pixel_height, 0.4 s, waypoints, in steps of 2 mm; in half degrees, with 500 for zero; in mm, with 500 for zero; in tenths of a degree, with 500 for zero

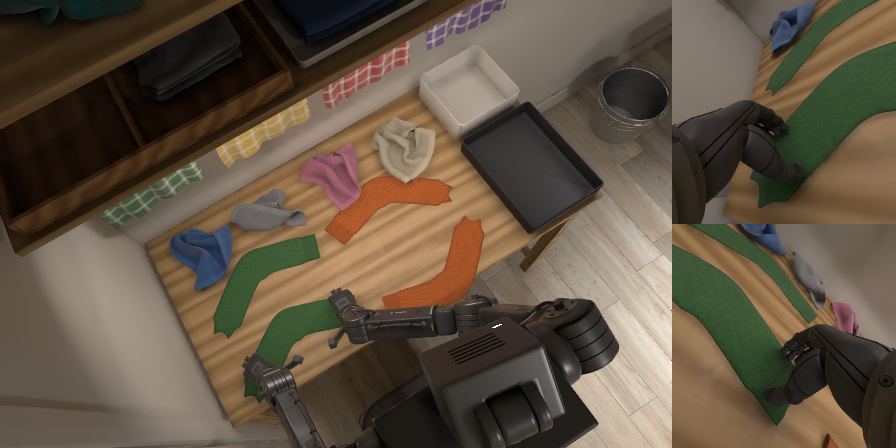R -130 1466 317, 0 100 0, -51 0 86, 52, tips 13 7 104, 18 72 106, 3 71 105, -10 72 102, -23 74 92. L -335 1467 165, 0 100 0, 83 0 -55, 51, tips 13 -7 104, 18 -72 106, 3 -71 105, -10 -72 102, -23 -74 92. Base. Camera 2288, -9 93 36, 100 10 0

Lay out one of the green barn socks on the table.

R340310407500500500501t500499500i500500500m500499500r500500500l500500500 L265367407500500500501t500500500i500500500m500501500r500500500l500500500 B500500500
